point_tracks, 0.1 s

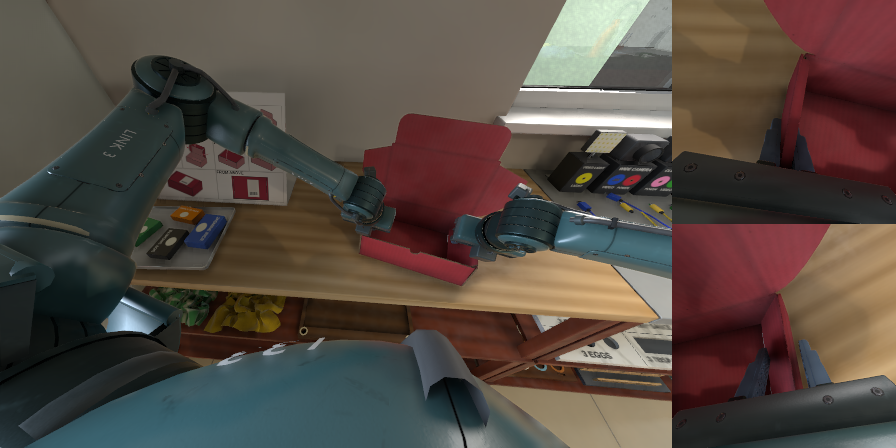R 298 41 510, 17 19 97, 93 29 -22, 38. L 91 2 590, 20 23 95, 93 27 -26, 9. Base. Head 21 46. Camera 448, 0 -70 -72
0: (493.1, 233.4, 0.394)
1: (452.7, 237.3, 0.516)
2: (479.8, 245.3, 0.503)
10: (366.7, 211.0, 0.476)
11: (374.9, 225.4, 0.587)
12: (364.2, 222.4, 0.594)
base: (0.000, 0.000, 0.000)
head: (0.360, 0.800)

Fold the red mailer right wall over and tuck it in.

0: (488.1, 240.8, 0.411)
1: (451.7, 243.8, 0.534)
2: (478.2, 251.1, 0.519)
10: (366.1, 214.2, 0.481)
11: (373.1, 226.1, 0.593)
12: (365.6, 224.1, 0.599)
